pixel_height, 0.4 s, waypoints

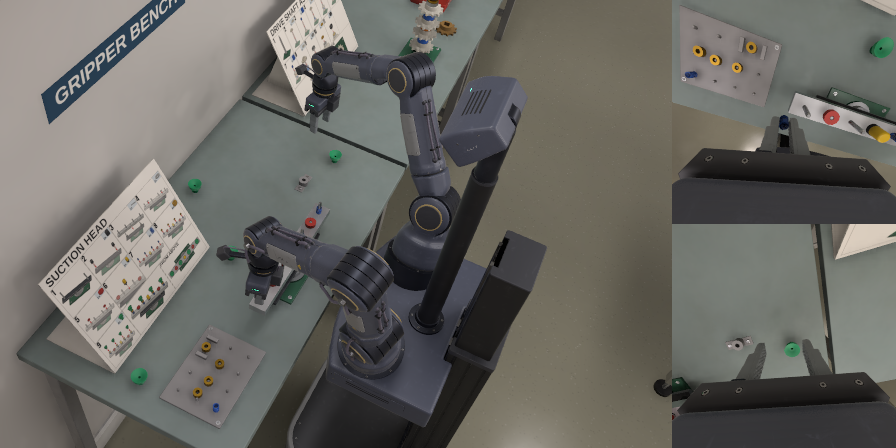R 121 1438 1533, 1 100 0, 57 -1 82, 52. L -11 1407 908, 0 100 0, 20 0 98, 14. Base. Camera 1571, 9 77 63, 99 -12 0

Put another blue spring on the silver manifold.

R319122132 L282251167501500500495 B500500500
